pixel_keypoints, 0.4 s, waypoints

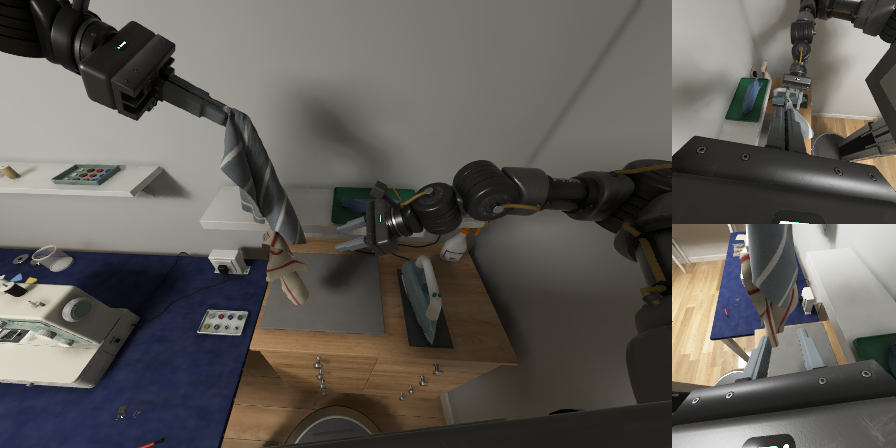R 15 33 515, -82 29 50, 6 -82 57, 38. L -170 -161 323, 83 32 46, -6 87 -50, 2. Base. Head -5 45. Camera 1645, 0 -71 -71

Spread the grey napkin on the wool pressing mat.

R554497500 L273249496378341493383324500 B500500500
